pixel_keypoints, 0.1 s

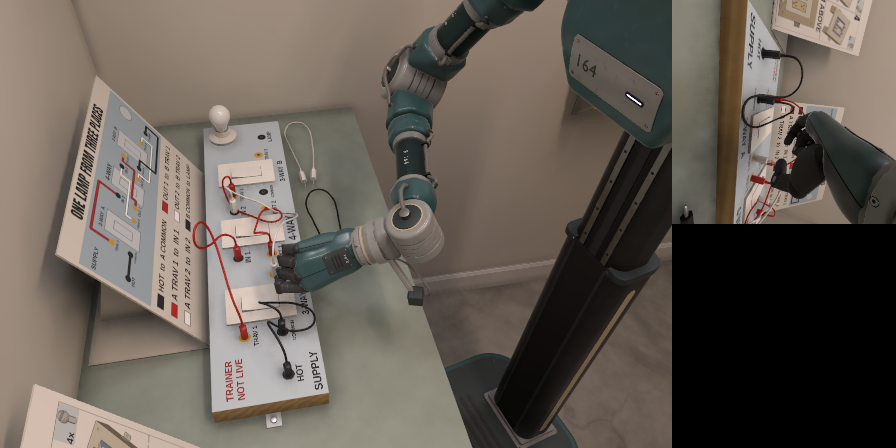R -73 70 888, -60 -1 80, -72 46 -53, 12, tips 17 28 107, 18 67 108, 6 43 74, -10 40 66, -21 39 59. Base. Camera 787, 1 -69 -72

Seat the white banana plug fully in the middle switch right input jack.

R498569494461554494448567497t500500500i500500500m500500500r500500500l500500500
